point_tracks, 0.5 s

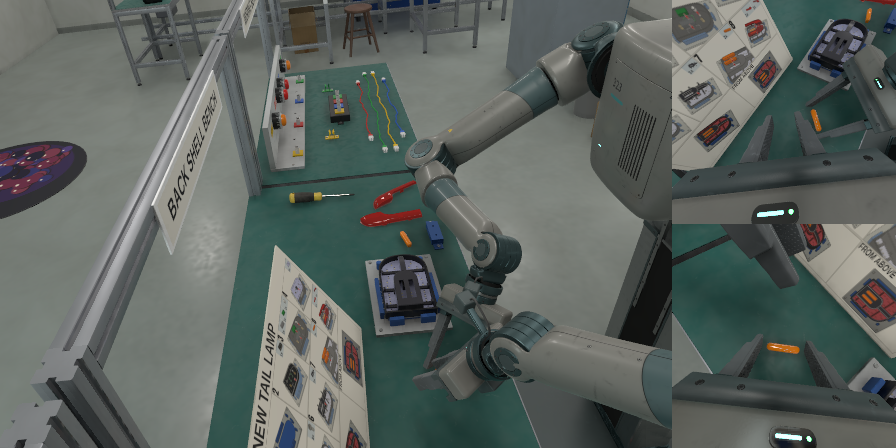R 221 295 957, -30 93 21, -72 -36 59, 77. L 165 261 848, -31 40 86, 75 -45 48, 40. Base. Camera 1705, -10 -79 -60
0: (468.9, 318.3, 0.933)
1: (469.2, 386.6, 0.928)
2: (426.8, 359.7, 0.986)
10: (466.7, 362.1, 0.745)
11: (440.7, 362.8, 0.863)
12: (418.1, 383.3, 0.834)
base: (0.000, 0.000, 0.000)

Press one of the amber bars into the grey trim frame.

0: (469.1, 320.1, 0.936)
1: (468.2, 387.5, 0.933)
2: (428.1, 361.9, 0.988)
